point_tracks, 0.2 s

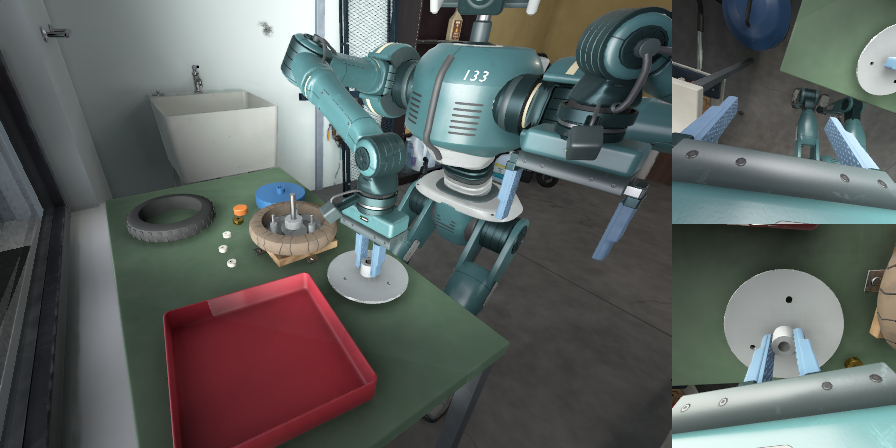R 60 74 605, -3 85 52, -68 -40 61, 25. L 277 5 429, -1 86 52, -64 -41 65, 110. Base. Camera 412, 3 -86 -52
0: (373.7, 206.0, 0.542)
1: (376.8, 269.6, 0.591)
2: (358.7, 258.0, 0.618)
10: (585.2, 134.8, 0.367)
11: (499.5, 207.8, 0.472)
12: (606.6, 249.4, 0.387)
base: (0.000, 0.000, 0.000)

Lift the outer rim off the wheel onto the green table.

0: (372.4, 212.6, 0.550)
1: (374.2, 274.0, 0.601)
2: (358.9, 263.9, 0.624)
10: (585.5, 134.9, 0.367)
11: (499.6, 207.8, 0.472)
12: (606.7, 249.6, 0.387)
